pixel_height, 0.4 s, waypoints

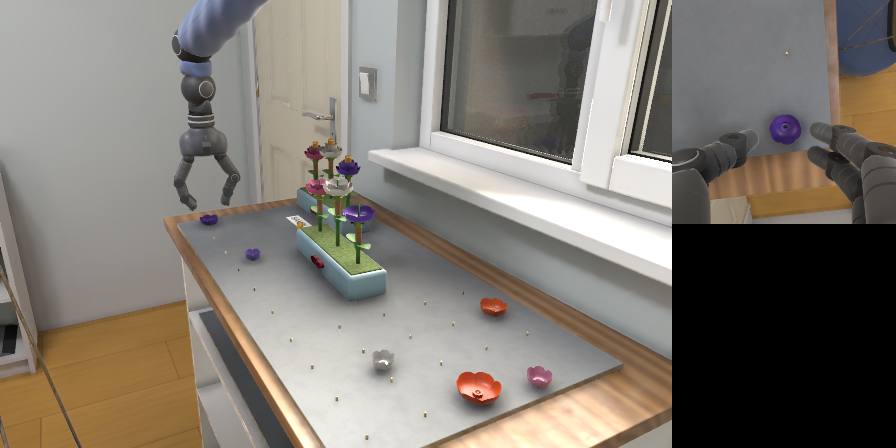R -313 392 1232, 0 100 0, -96 0 -27, 56, tips 0 -40 177, 15 38 178, -15 38 178. Base. Camera 469, 0 35 94, 100 0 0

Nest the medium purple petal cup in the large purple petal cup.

R208214035500500500501t500500500i500500500m500500500 B500500500
